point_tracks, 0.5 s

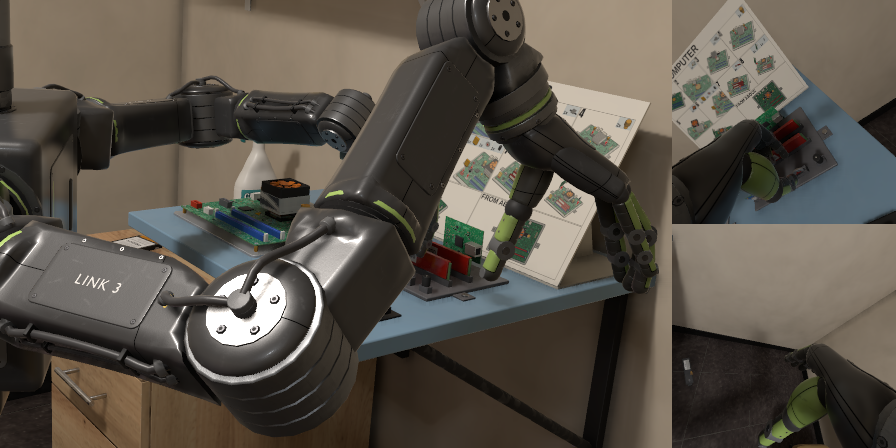R 188 38 834, -8 96 28, 99 4 14, 96, tips 15 -12 123, 21 106 124, 4 106 125, -13 107 122, -28 104 102. L 103 37 1382, -2 94 33, -79 18 -59, 14, tips 15 -26 124, 15 -67 126, 6 -43 75, -10 -40 66, -22 -39 60. Base. Camera 1253, 7 -96 -28
0: (580.1, 127.9, 0.800)
1: (492.4, 266.2, 0.826)
2: (624.5, 270.3, 0.842)
3: (0.015, -0.012, 0.123)
4: (0.021, 0.106, 0.124)
5: (0.004, 0.106, 0.125)
6: (-0.013, 0.107, 0.122)
7: (-0.028, 0.104, 0.102)
10: (413.3, 166.9, 1.343)
11: (399.9, 252.4, 1.372)
12: (417.9, 247.5, 1.392)
13: (0.015, -0.026, 0.124)
14: (0.015, -0.067, 0.126)
15: (0.006, -0.043, 0.075)
16: (-0.010, -0.040, 0.066)
17: (-0.022, -0.039, 0.060)
base: (0.000, 0.000, 0.000)

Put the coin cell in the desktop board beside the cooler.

0: (579.8, 127.7, 0.800)
1: (492.2, 266.1, 0.826)
2: (624.4, 270.2, 0.842)
10: (409.7, 179.5, 1.346)
11: (400.1, 263.4, 1.380)
12: (410.8, 260.5, 1.392)
13: (0.015, -0.036, 0.125)
14: (0.016, -0.056, 0.126)
17: (-0.021, -0.039, 0.059)
